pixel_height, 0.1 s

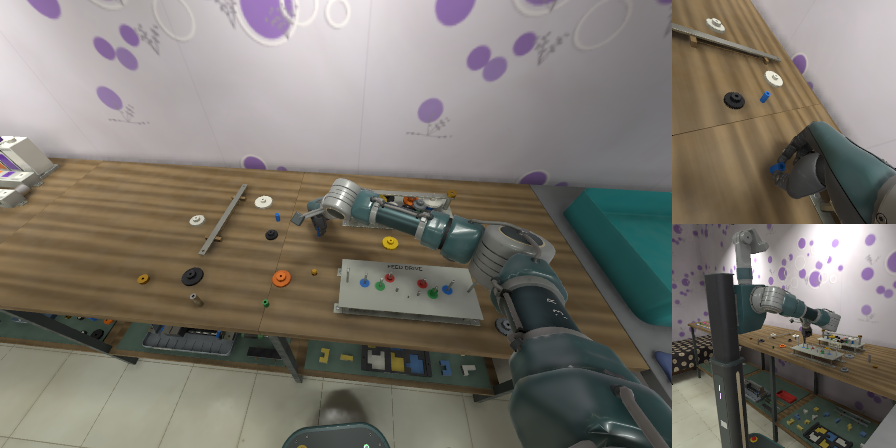R -52 566 487, 0 100 0, -49 0 87, 2, tips 15 34 124, 16 57 125, 7 43 72, -10 40 64, -21 39 57. Base. Camera 593, 0 75 67, 100 0 0

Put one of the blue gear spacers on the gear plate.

R318228027500500500499t501508498i501492497m500500497r500500497l501500497
